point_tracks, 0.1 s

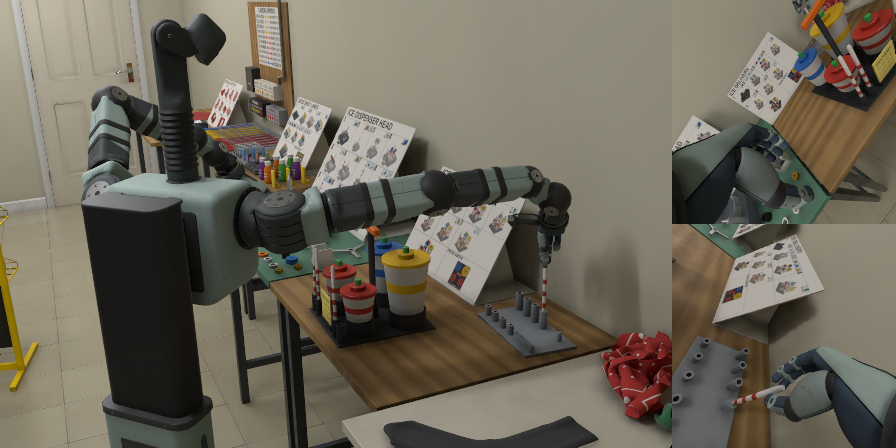R 480 84 1714, 4 95 31, 28 -31 91, 14, tips 13 26 104, 20 52 105, 6 52 105, -8 34 55. L -209 -27 2010, 5 94 33, -97 13 -22, 54, tips 13 -6 104, 18 -72 106, 3 -73 105, -10 -73 102. Base. Camera 813, -5 -95 -31
0: (546.7, 209.5, 1.677)
1: (544.1, 262.1, 1.699)
2: (544.5, 256.8, 1.730)
3: (0.013, 0.026, 0.104)
4: (0.020, 0.052, 0.105)
5: (0.006, 0.052, 0.105)
6: (-0.008, 0.034, 0.055)
10: (253.3, 170.1, 1.970)
11: (243.6, 214.8, 2.002)
12: (270.8, 211.4, 2.018)
13: (0.013, -0.006, 0.104)
14: (0.018, -0.072, 0.106)
15: (0.003, -0.073, 0.105)
16: (-0.010, -0.073, 0.102)
base: (0.000, 0.000, 0.000)

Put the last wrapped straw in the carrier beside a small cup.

0: (546.7, 209.7, 1.677)
1: (544.2, 261.7, 1.702)
2: (544.5, 257.5, 1.727)
3: (0.013, 0.028, 0.104)
4: (0.020, 0.047, 0.105)
5: (0.006, 0.047, 0.105)
10: (253.3, 170.0, 1.970)
11: (243.6, 214.8, 2.002)
12: (270.8, 211.3, 2.018)
14: (0.018, -0.073, 0.106)
16: (-0.010, -0.072, 0.102)
